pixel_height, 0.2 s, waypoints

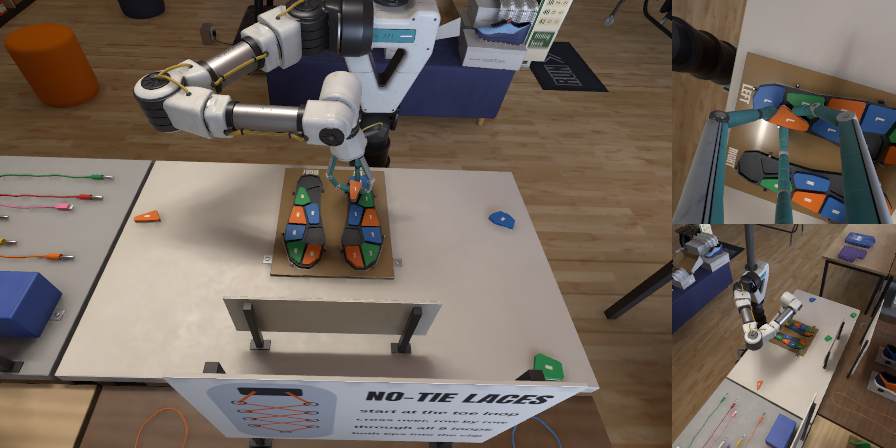R 71 689 687, 17 97 15, -24 19 -95, 28, tips 0 -20 200, 18 11 199, -18 10 199. Base. Camera 733, 2 78 63, 100 -3 0

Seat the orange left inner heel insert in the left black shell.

R354187038500500500485t500503499i495498499m505496498 B500500500
